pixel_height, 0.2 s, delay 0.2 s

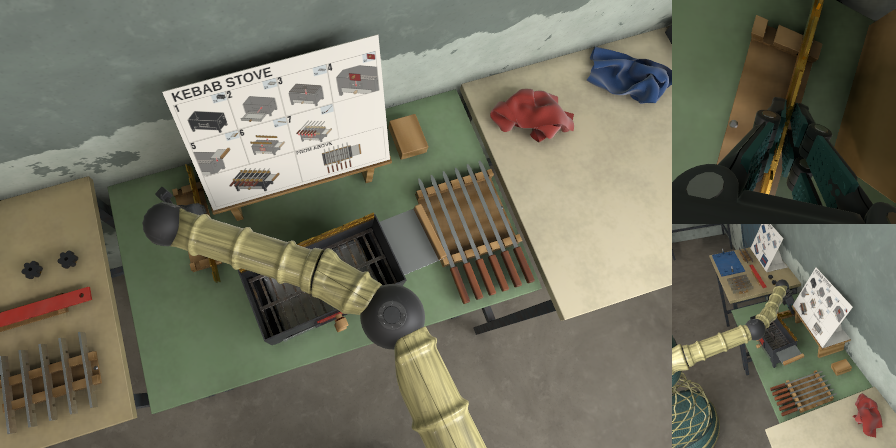R -332 1185 376, 2 93 36, 95 -14 30, 9. Base. Camera 1221, 0 96 29, 100 0 0

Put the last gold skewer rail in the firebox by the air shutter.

R196214054500500500491 B500500500
